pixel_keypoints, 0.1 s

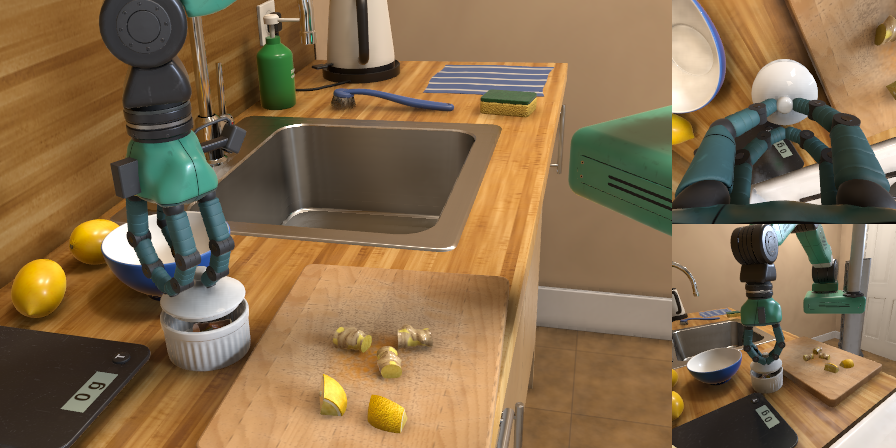R -151 52 790, 6 91 42, 72 25 -64, 14, tips 18 -14 146, 18 16 146, -18 7 143, -18 -4 143. Camera 459, -6 -91 -41

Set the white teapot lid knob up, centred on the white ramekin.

R331414503343579497355587508t500517492i500477490m500485493r500515492
